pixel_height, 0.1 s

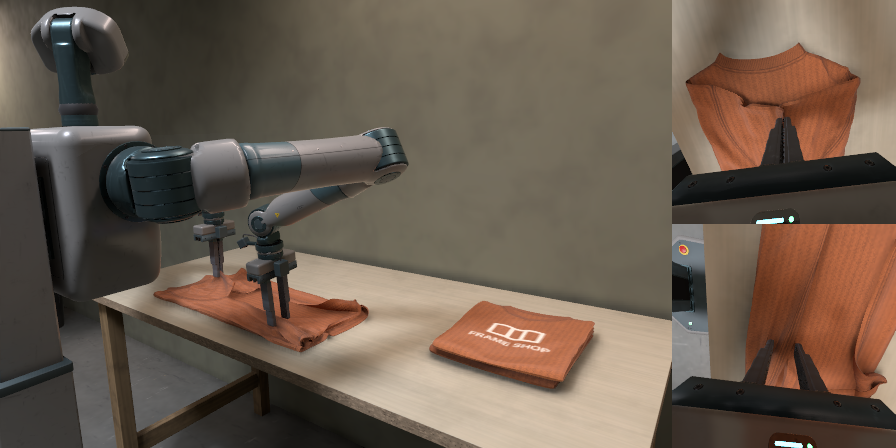R -161 469 1170, 6 100 6, 63 -9 77, 38. L -397 447 1513, 0 100 0, 64 0 77, 3. Base. Camera 503, -1 19 98, 100 3 0

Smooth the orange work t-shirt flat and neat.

R278321021500500500500 L217272056500500500497 B500500500
